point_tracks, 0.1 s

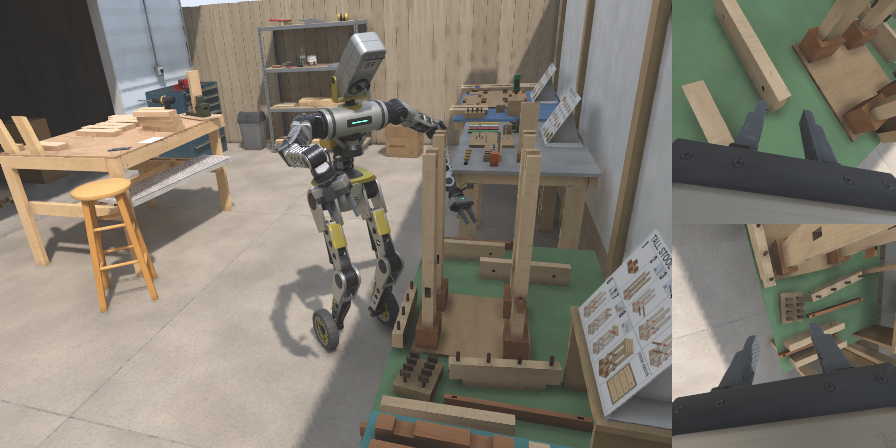R 34 -26 1471, 47 82 33, 85 -31 -42, 59. L 602 -14 2140, 36 84 -41, -85 11 -52, 40. Base. Camera 1107, -7 -91 -40
0: (327.4, 181.6, 1.431)
1: (335.0, 218.7, 1.488)
2: (357.1, 210.5, 1.454)
10: (457.1, 198.0, 2.190)
11: (464.9, 220.6, 2.124)
12: (474.2, 219.1, 2.155)
base: (0.000, 0.000, 0.000)

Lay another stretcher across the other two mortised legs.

0: (327.5, 181.5, 1.431)
1: (335.0, 218.6, 1.488)
2: (357.1, 210.4, 1.454)
10: (449.2, 202.0, 2.230)
11: (459.2, 224.2, 2.170)
12: (467.2, 222.1, 2.206)
